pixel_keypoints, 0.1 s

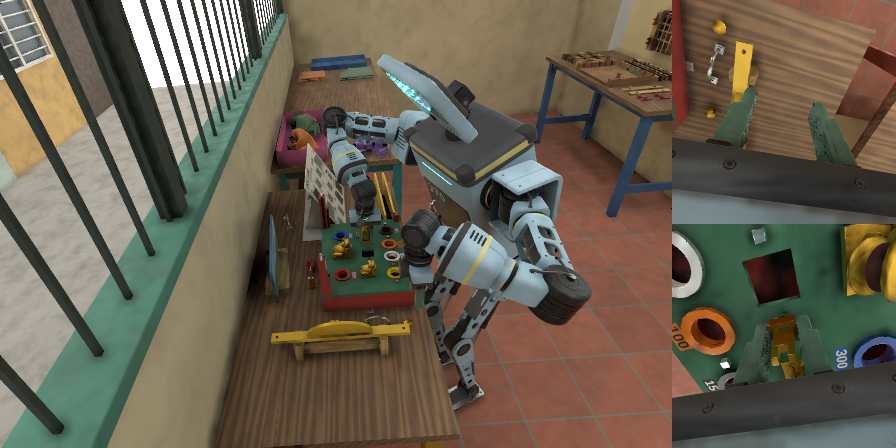R 114 55 1535, 8 81 57, -100 8 4, 26. L 204 180 1030, 8 81 58, 3 58 -81, 51. Base. Camera 1065, -8 -81 -58

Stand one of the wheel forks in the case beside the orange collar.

R528481501532519501526521501 L581552501582621501576591501 B500500500
